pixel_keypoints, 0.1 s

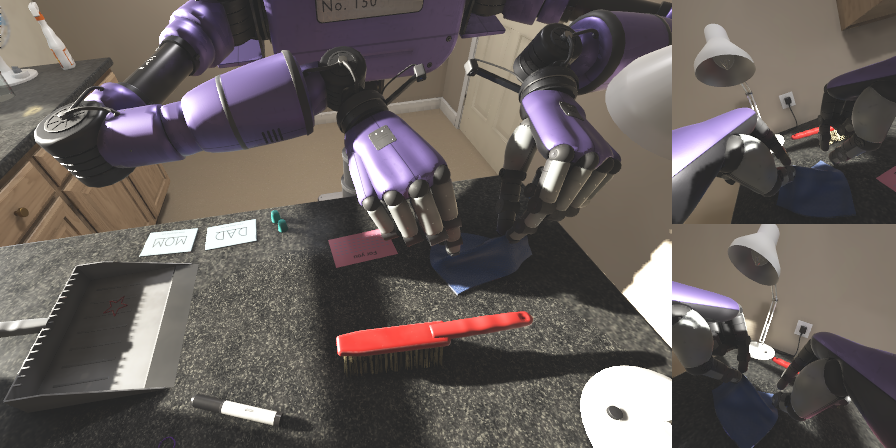R 189 25 568, 47 79 39, 9 39 -91, 0, tips 26 64 217, 28 101 220, 11 76 122, -17 71 109, -38 69 99. L 306 6 571, -26 91 33, -10 -36 93, 0, tips 28 -70 215, 29 -98 217, 11 -79 109, -17 -75 98, -38 -73 89. Camera 1423, -7 -71 -70

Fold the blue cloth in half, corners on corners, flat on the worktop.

R587440490604512527615533490t500480500i498520500m500499506r500498505l501498505 L709409493670502506677510507t500492497i501509497m500500500r499500500l501500500
